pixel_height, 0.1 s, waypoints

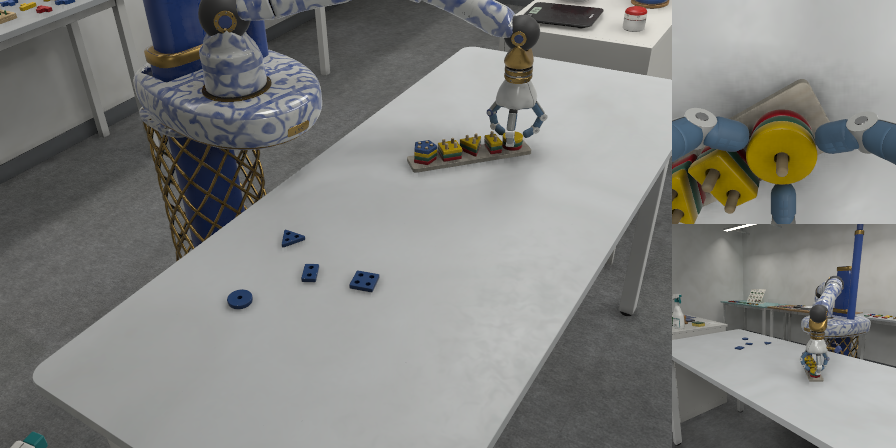R 349 802 1449, 0 100 0, 64 0 -76, 48, tips 0 -34 133, 27 15 132, -27 15 133. Base. Camera 833, -4 57 82, 100 7 0

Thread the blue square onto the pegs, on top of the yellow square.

R512129055500500500507t500498505i505503506m496503506 B500500500
